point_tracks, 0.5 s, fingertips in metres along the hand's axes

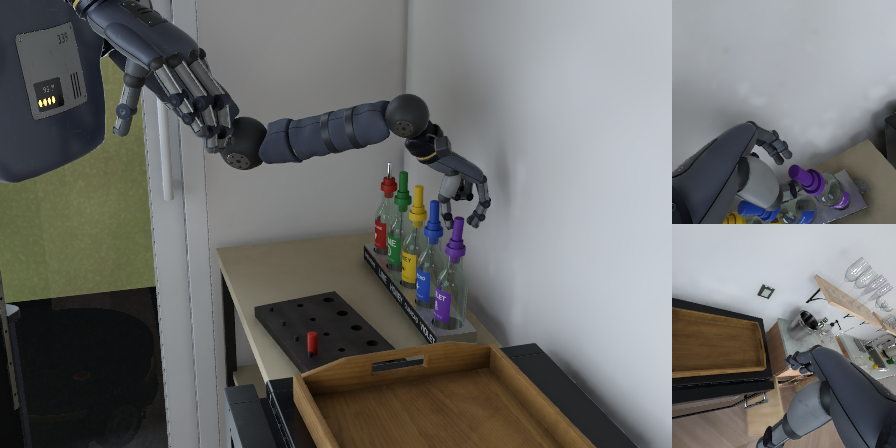R -167 -95 943, 0 93 36, 93 13 -33, 96, tips 15 -12 123, 21 106 124, 4 106 125, -13 107 122, -28 104 102. L 222 -6 1633, 0 93 38, -94 12 -31, 29, tips 15 -25 125, 23 -69 125, 6 -68 125, -10 -40 66, -22 -39 59. Base. Camera 819, 0 -93 -36
0: (162.5, 9.8, 0.900)
1: (121.5, 124.4, 0.962)
2: (221.6, 135.3, 0.924)
3 thumb: (0.015, -0.012, 0.123)
4 index: (0.021, 0.106, 0.124)
5 middle: (0.004, 0.106, 0.125)
6 ring: (-0.013, 0.107, 0.122)
7 little: (-0.028, 0.104, 0.102)
10: (464.7, 154.2, 1.588)
11: (448.6, 221.0, 1.626)
12: (473.5, 217.6, 1.641)
13 thumb: (0.015, -0.025, 0.125)
14 index: (0.023, -0.069, 0.125)
15 middle: (0.006, -0.068, 0.125)
16 ring: (-0.010, -0.040, 0.066)
17 little: (-0.022, -0.039, 0.059)
base: (0.000, 0.000, 0.000)

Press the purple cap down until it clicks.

0: (161.4, 9.4, 0.899)
1: (120.6, 124.1, 0.962)
2: (220.6, 134.9, 0.923)
10: (464.1, 154.8, 1.589)
11: (448.2, 221.6, 1.626)
12: (472.9, 218.2, 1.641)
13 thumb: (0.015, -0.025, 0.124)
15 middle: (0.006, -0.069, 0.126)
16 ring: (-0.010, -0.040, 0.065)
17 little: (-0.021, -0.039, 0.059)
